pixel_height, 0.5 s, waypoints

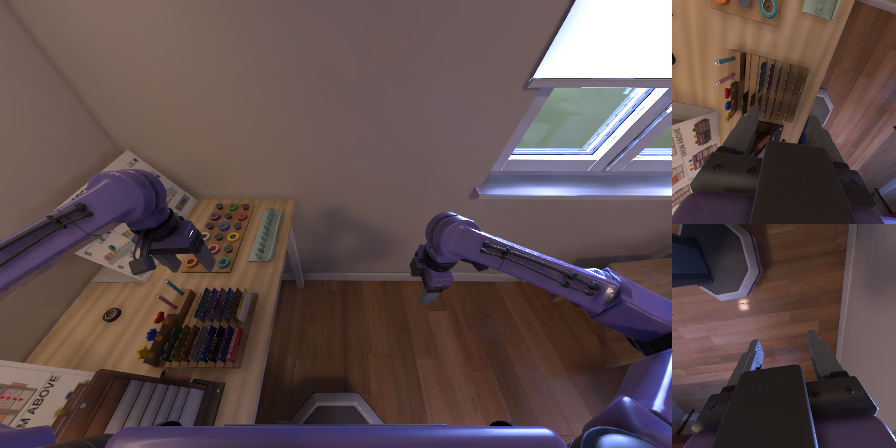R 220 539 271, 0 100 0, -3 0 100, 65. L -331 445 278, 1 100 0, 100 -1 4, 69. Base. Head 0 48. Camera 713, 0 74 67, 100 0 0

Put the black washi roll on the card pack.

R420285174 L113279204500500501500 B500500500 E500500
